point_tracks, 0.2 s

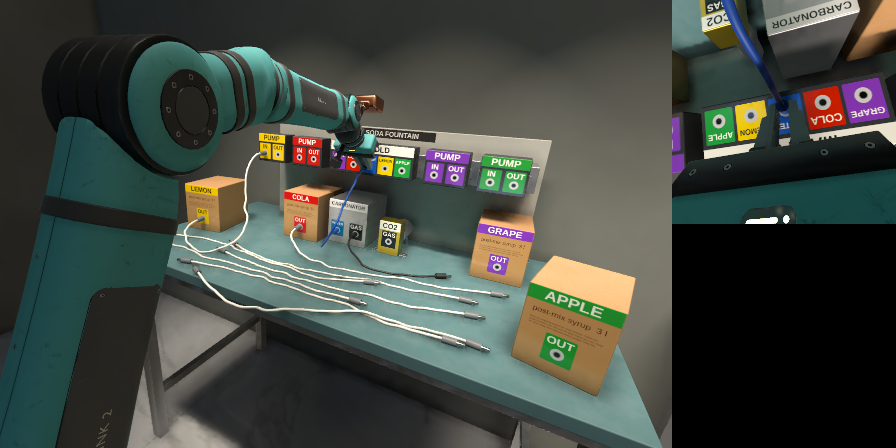R 88 -177 1001, 35 40 85, -88 -18 44, 13. Base. Camera 1198, 6 -95 -31
0: (352.4, 139.1, 0.899)
1: (369.8, 164.2, 0.994)
2: (359.5, 163.1, 1.009)
base: (0.000, 0.000, 0.000)

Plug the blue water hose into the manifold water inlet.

0: (349.4, 140.7, 0.920)
1: (369.0, 163.1, 1.012)
2: (362.9, 163.6, 1.022)
